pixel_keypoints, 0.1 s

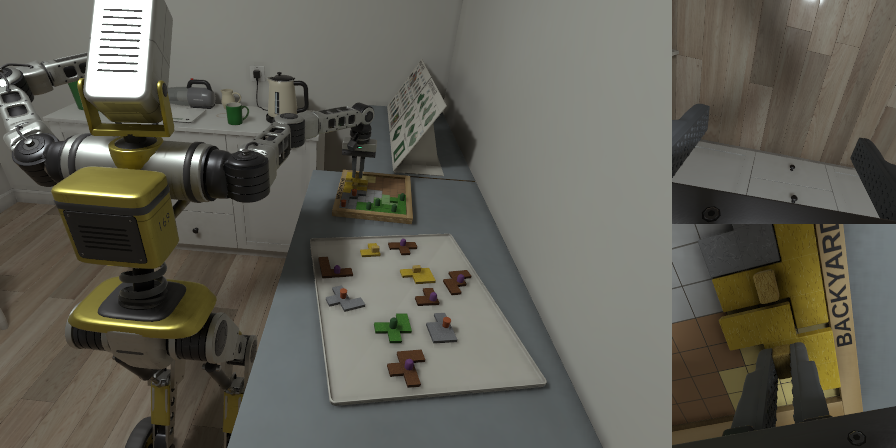R 74 -173 1374, -4 84 54, -99 -10 9, 12. L -625 -305 1257, -4 84 54, -99 -9 5, 110. Base. Camera 644, 4 -84 -54

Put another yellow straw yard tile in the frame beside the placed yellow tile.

R523375501523426502518424501 L293297500 B500500500
